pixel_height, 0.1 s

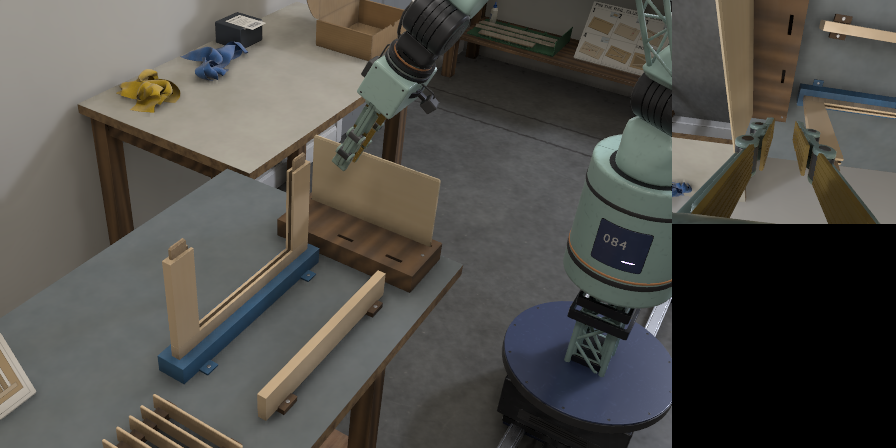R 64 774 1319, -38 90 21, -53 -2 -85, 32. Base. Camera 1037, 3 58 81, 100 -5 0

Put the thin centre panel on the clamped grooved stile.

R365140268501501498500 B500500500
